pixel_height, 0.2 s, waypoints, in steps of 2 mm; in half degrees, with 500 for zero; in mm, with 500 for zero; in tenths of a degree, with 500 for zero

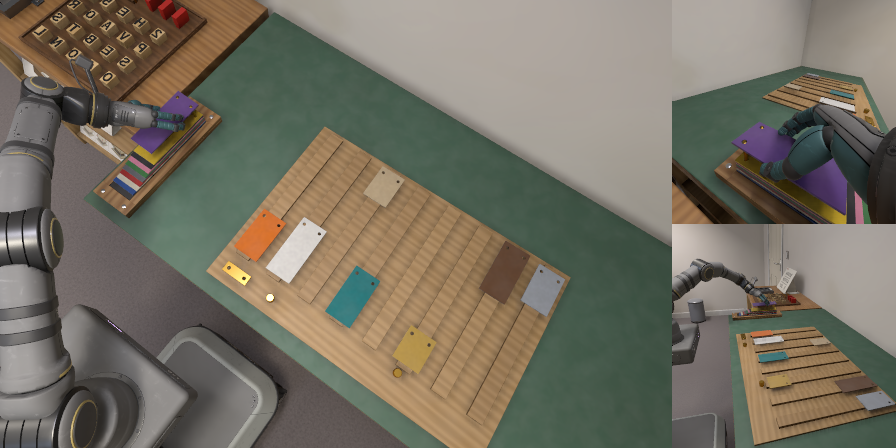R -324 766 520, 37 76 53, 88 -10 -46, 49, tips 14 9 105, 18 67 106, 3 75 106. Base. Camera 1702, 4 94 34, 100 -4 0

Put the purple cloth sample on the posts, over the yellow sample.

R166114468500500500485t499506500i500500500m501493499 B500500500
